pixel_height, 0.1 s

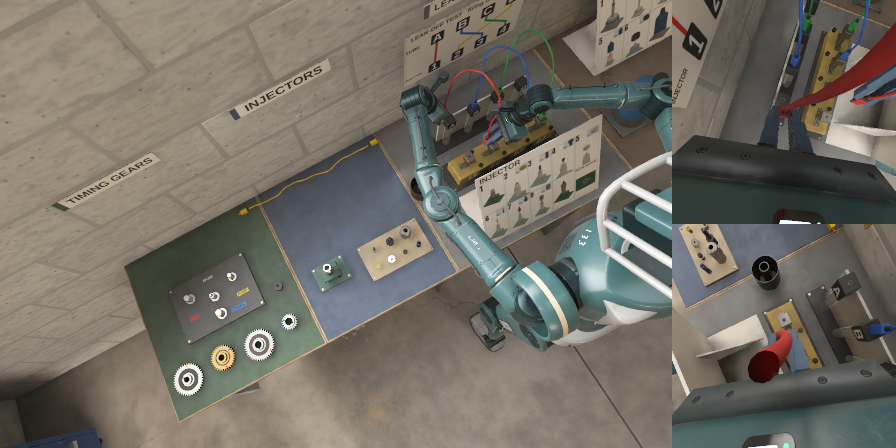R 288 1307 642, -48 88 -8, -23 -4 97, 14. L 150 1260 726, 43 85 31, 54 3 -84, 14. Base. Camera 1535, -13 95 28, 99 14 0

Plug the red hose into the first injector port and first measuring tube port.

R482143200500500500486 L444111247500500500486 B500500500
